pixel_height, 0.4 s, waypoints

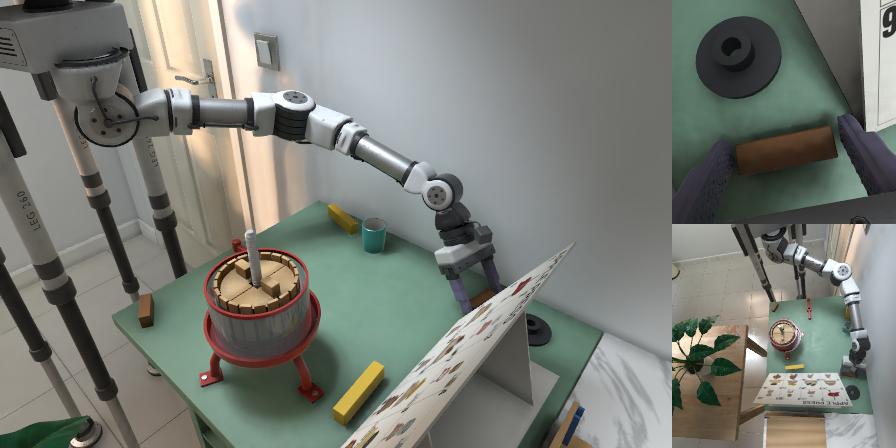R 273 616 654, 34 82 -47, -81 0 -58, 78. Base. Camera 646, -1 55 83, 100 2 0

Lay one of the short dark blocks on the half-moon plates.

R480297030500500500478
